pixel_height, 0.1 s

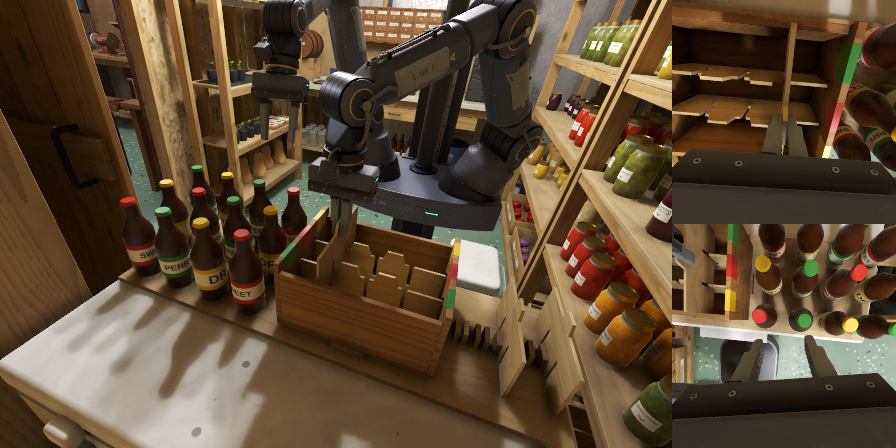R -115 212 684, -6 95 -29, -98 0 19, 49. L 25 316 490, 1 100 0, -93 1 37, 4. Base. Camera 500, 3 53 85, 100 -5 0

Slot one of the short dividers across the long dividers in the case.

R277135289 L338240155500500500496 B500500500
